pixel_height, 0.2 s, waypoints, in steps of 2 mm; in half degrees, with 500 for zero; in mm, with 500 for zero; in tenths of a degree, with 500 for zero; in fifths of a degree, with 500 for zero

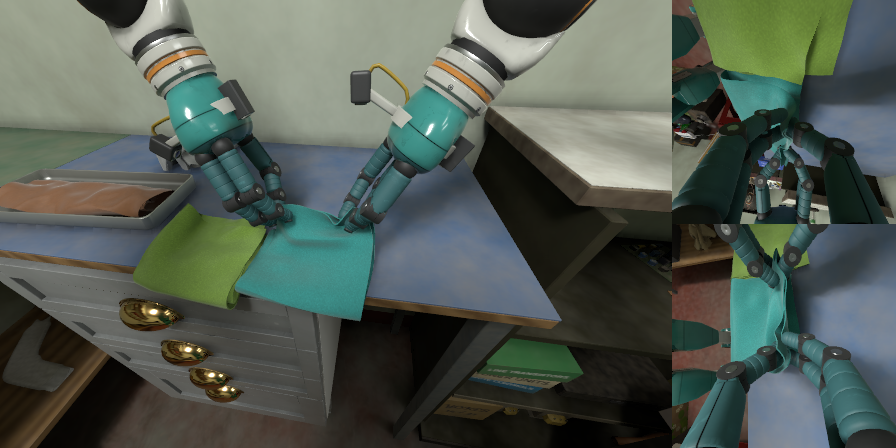R 23 178 223, -51 86 -4, 14 13 98, 0, tips 0 -6 146, 12 5 147, -12 7 148. L -73 175 233, 44 88 -18, 15 12 98, 0, tips 0 8 146, 12 -4 146, -12 -4 148. Base. Head 9 40. Camera 1054, 0 64 77, 100 0 0

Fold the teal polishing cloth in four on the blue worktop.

R355227428496500498500t500520489i500486493m500483492 L278220430497501505500t500481490i500512494m500517492 B500500500
